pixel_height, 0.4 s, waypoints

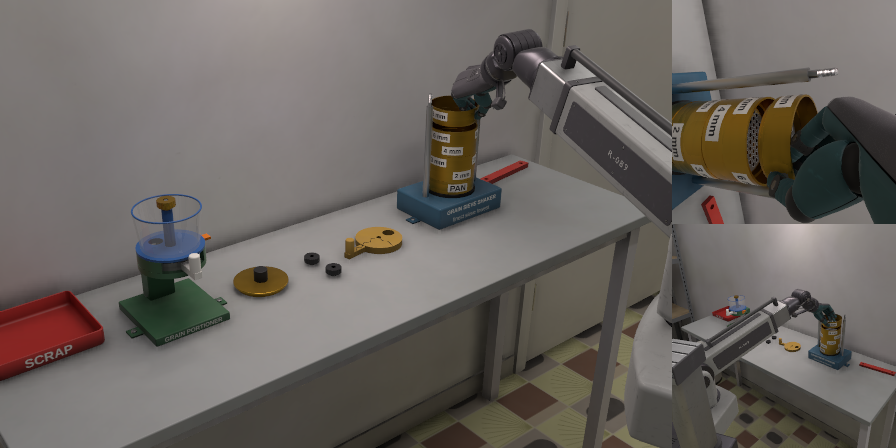R 289 534 1620, 31 80 52, -86 1 50, 0, tips 17 45 120, 21 58 122, 3 56 121, -12 68 120, -27 74 108. Camera 765, 0 44 90, 100 0 0

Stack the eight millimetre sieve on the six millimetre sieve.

R475114228500500500500t502521487i500495499m501490496l500500500
